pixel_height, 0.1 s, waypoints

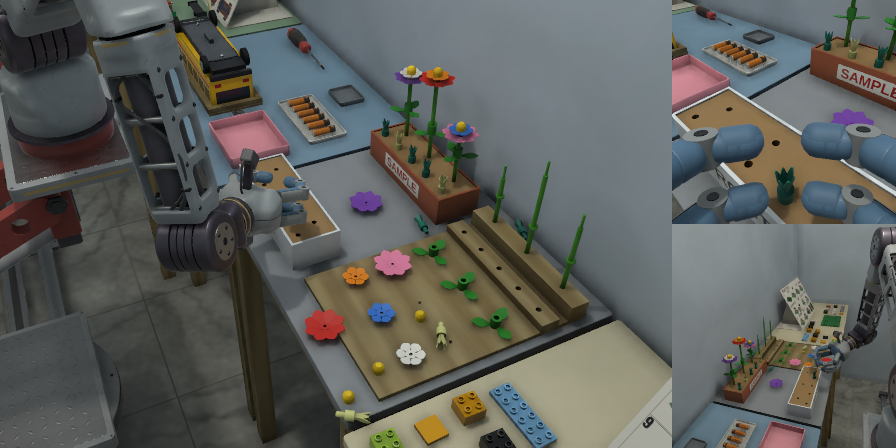R -87 620 827, 32 35 88, 94 -1 -34, 19, tips 18 -17 130, 18 17 131, -18 17 130, -18 -17 130. Base. Camera 734, 0 64 77, 100 0 0

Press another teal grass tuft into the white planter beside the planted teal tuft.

R270182150500500500501t500500500i500500500m500500501r500500500 B500500500
